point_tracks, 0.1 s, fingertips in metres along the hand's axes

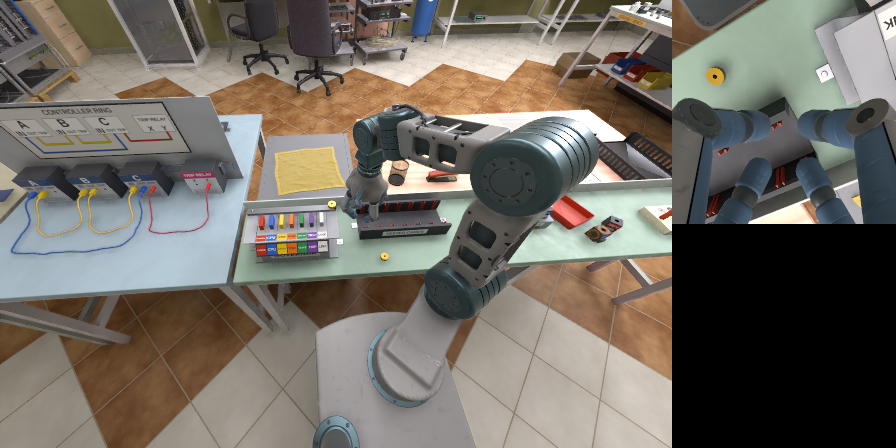R 81 -38 710, 0 59 81, -36 -76 55, 36, tips 0 -27 157, 28 0 158, 0 27 157, -28 0 157. Base. Camera 738, 0 -59 -81
0: (366.3, 181.0, 0.613)
1: (365.9, 217.2, 0.695)
2: (358.1, 203.7, 0.725)
3 thumb: (0.000, -0.027, 0.157)
4 index: (0.028, 0.000, 0.158)
5 middle: (0.000, 0.027, 0.157)
6 ring: (-0.028, 0.000, 0.157)
base: (0.000, 0.000, 0.000)

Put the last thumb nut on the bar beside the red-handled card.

0: (385.9, 189.7, 0.596)
1: (384.6, 225.1, 0.679)
2: (373.0, 212.1, 0.707)
